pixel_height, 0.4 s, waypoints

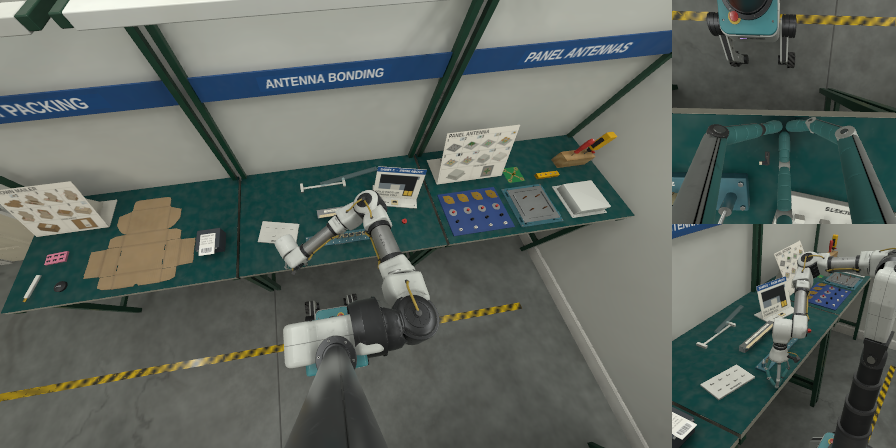R -201 1149 294, 0 100 0, -94 -1 34, 6, tips 0 -9 199, 8 5 199, -7 5 199. Base. Camera 1160, 0 91 41, 100 0 0

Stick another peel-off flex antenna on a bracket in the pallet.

R298260028489494496536t500483500i520511500m482511500 B500500500
